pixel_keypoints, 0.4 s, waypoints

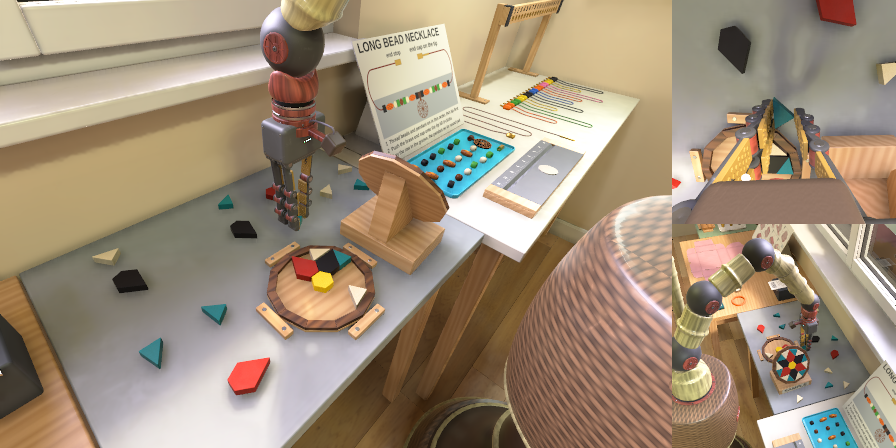R -72 -22 617, -6 76 64, 63 -47 62, 25. Camera 1202, 5 -77 -64

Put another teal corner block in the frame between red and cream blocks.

R465417437461518443471497447
